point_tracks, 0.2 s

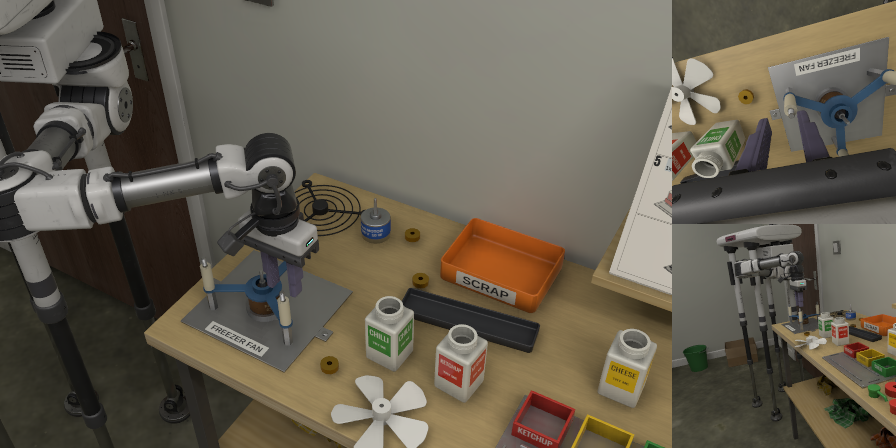R -79 90 1221, 5 77 63, -84 -31 45, 32. Base. Camera 998, -5 -76 -64
0: (275.8, 221.2, 1.145)
1: (297.1, 287.7, 1.209)
2: (269.8, 276.0, 1.232)
base: (0.000, 0.000, 0.000)

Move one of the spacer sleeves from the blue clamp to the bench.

0: (274.2, 230.1, 1.164)
1: (294.9, 294.8, 1.229)
2: (268.0, 283.0, 1.252)
